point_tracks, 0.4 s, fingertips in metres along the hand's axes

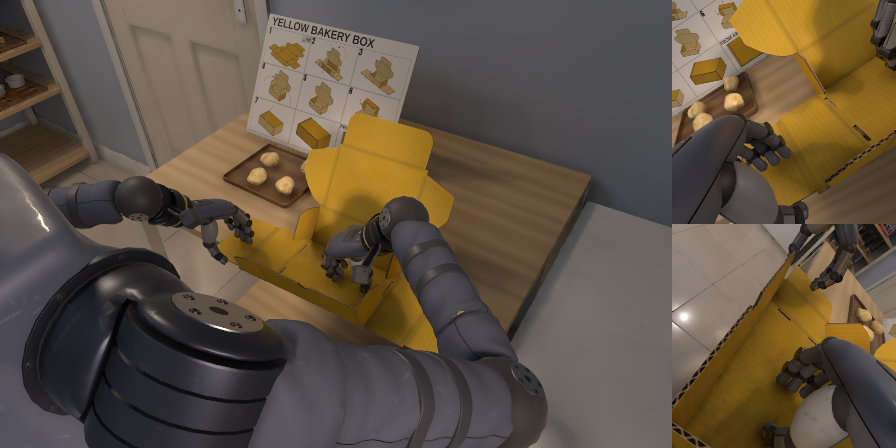R 25 103 945, 10 68 73, -84 -33 43, 40, tips 15 19 124, 21 74 125, 4 75 126, -13 75 122, -28 77 110. L -196 46 1005, 25 75 61, -61 61 -51, 47, tips 15 -16 124, 21 -78 125, 4 -78 125, -12 -79 121, -27 -82 110. Base. Camera 1500, -5 -75 -66
0: (342.7, 235.8, 0.858)
1: (363.1, 285.7, 0.932)
2: (334.8, 273.1, 0.958)
3 thumb: (0.015, 0.019, 0.124)
4 index: (0.021, 0.074, 0.125)
5 middle: (0.004, 0.075, 0.126)
6 ring: (-0.013, 0.075, 0.122)
7 little: (-0.028, 0.077, 0.110)
10: (209.1, 198.0, 0.932)
11: (220.9, 257.7, 0.988)
12: (245.7, 235.8, 1.022)
13 thumb: (0.015, -0.016, 0.124)
14 index: (0.021, -0.078, 0.125)
15 middle: (0.004, -0.078, 0.125)
16 ring: (-0.012, -0.079, 0.121)
17 little: (-0.027, -0.082, 0.110)
base: (0.000, 0.000, 0.000)

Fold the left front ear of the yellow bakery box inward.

0: (345.0, 242.6, 0.867)
1: (366.4, 292.6, 0.939)
2: (336.0, 278.9, 0.968)
3 thumb: (0.016, 0.016, 0.125)
4 index: (0.021, 0.078, 0.126)
6 ring: (-0.012, 0.076, 0.122)
7 little: (-0.028, 0.078, 0.110)
10: (184.2, 245.3, 0.875)
11: (198.5, 297.5, 0.951)
12: (222.1, 269.1, 0.982)
13 thumb: (0.015, -0.015, 0.124)
14 index: (0.021, -0.079, 0.125)
